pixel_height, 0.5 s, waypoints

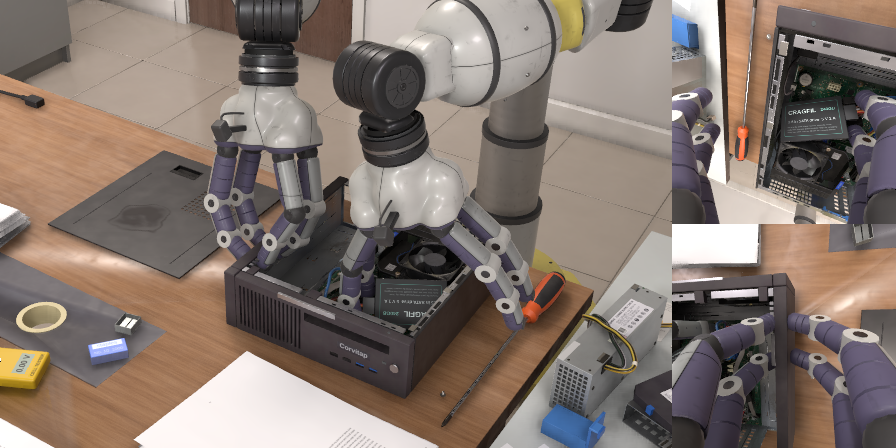R -83 850 1226, -1 93 -37, -84 19 51, 9, tips 29 -19 234, 29 16 232, -29 19 232, -29 -7 232. L 155 856 1119, 27 96 -2, -90 26 35, 202, tips 29 115 235, 29 -115 234, -29 -116 235, -29 114 235. Camera 930, 1 55 84, 100 -2 0

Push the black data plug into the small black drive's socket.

R265248080498501499491t501533483i501464481m501465483r500533481 L434298076500500500499t501501500i500500500m500500500r500500500
